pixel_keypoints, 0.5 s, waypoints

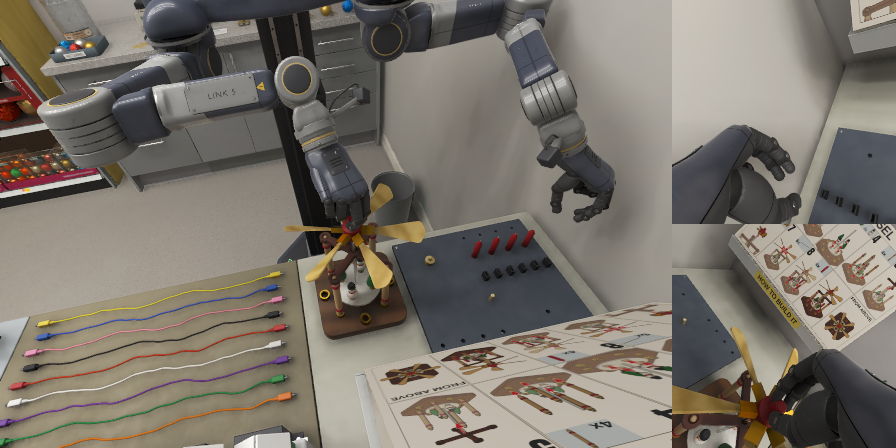R 26 -12 582, 7 69 72, 51 59 -62, 6, tips 15 36 125, 23 58 125, 6 56 126, -11 44 55, -22 42 51. L 461 -27 639, 9 65 76, -87 -31 38, 21, tips 15 -29 124, 24 -65 125, 6 -65 125, -10 -41 66, -21 -39 60. Base. Camera 708, -9 -65 -76

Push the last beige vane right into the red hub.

R508407499510486494517493504t503513496i498492497m500495498r500500500l500500500 L762407500t500500500i500500500m500500500r500500500l501500499 B500500500
